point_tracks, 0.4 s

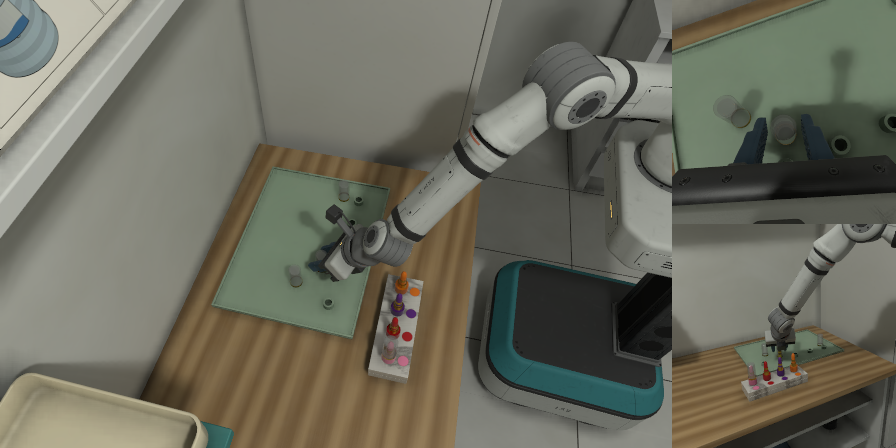R -32 72 1081, -55 17 82, 53 -68 50, 38. Camera 1713, -1 -60 -80
0: (352.9, 249.8, 0.983)
1: (312.5, 267.2, 1.066)
2: (327.5, 247.6, 1.095)

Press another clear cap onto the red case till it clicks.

0: (353.4, 250.0, 0.983)
1: (317.6, 260.7, 1.076)
2: (322.8, 253.9, 1.086)
